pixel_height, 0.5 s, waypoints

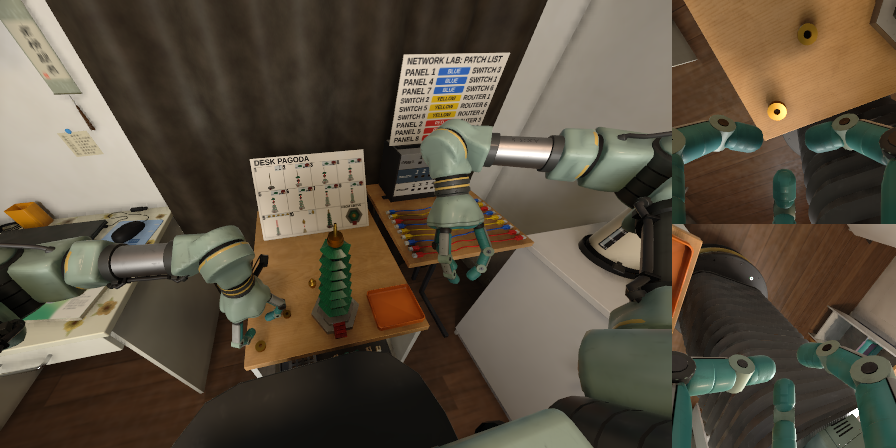R 236 353 264, 13 80 -58, 17 -59 -79, 22, tips 0 -16 133, 18 10 147, -18 11 146. L -179 508 239, 0 100 0, 95 0 32, 35, tips 0 26 133, 22 -13 133, -22 -12 133. Base. Camera 614, 0 66 75, 100 0 0

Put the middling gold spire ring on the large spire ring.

R458271261500500500499t500500500i500500501m500499500 L260346000500510500501t500500500i500500500m500500500 B500500500
